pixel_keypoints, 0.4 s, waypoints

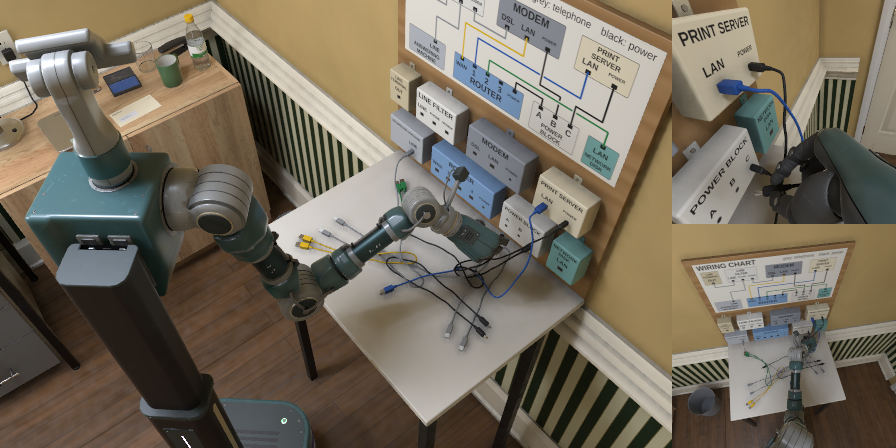R 364 36 1371, 58 12 81, 62 57 -53, 0, tips 15 38 124, 23 57 126, 6 45 62, -10 43 56, -22 42 51. Base. Camera 1248, -8 -64 -76

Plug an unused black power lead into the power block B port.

R644519531662525526668533526t506514495i496484493m500500500r500500500l500500500 B500500500
